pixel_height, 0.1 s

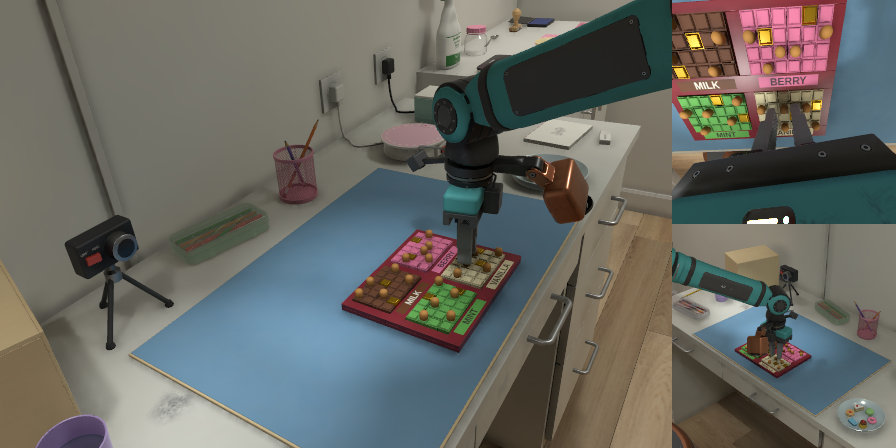R 158 475 713, 0 100 0, 42 0 91, 20. Camera 527, -4 50 87, 100 9 0

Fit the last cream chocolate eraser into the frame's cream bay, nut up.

R462223099500500500525
